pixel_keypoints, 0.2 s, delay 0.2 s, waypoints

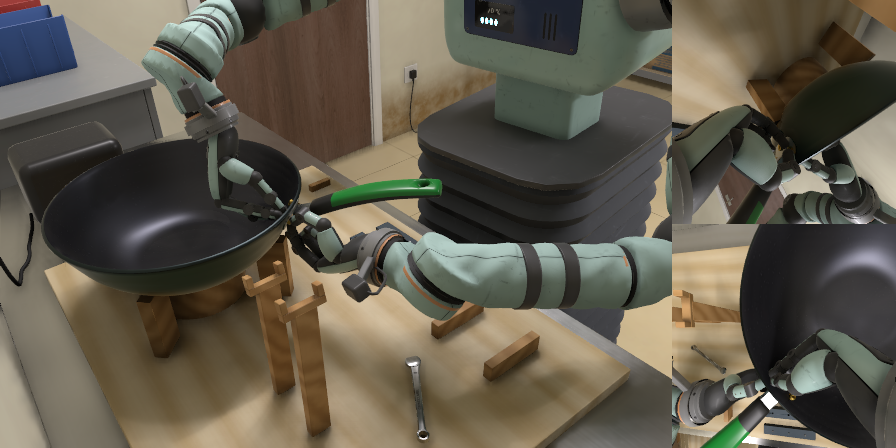R -72 -16 715, 86 51 -4, -45 79 43, 0, tips 12 35 104, 18 40 105, 3 38 104. L -56 -7 722, -74 -66 16, 25 -49 -83, 0, tips 15 -30 90, 16 -46 92, 6 -37 58. Base. Camera 1397, -7 -83 -56

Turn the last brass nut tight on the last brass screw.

R357405499445468498437492501t502505499i499497499m500501500 L527587506454483494451494502t500503500i499497500m500500500 B500500500
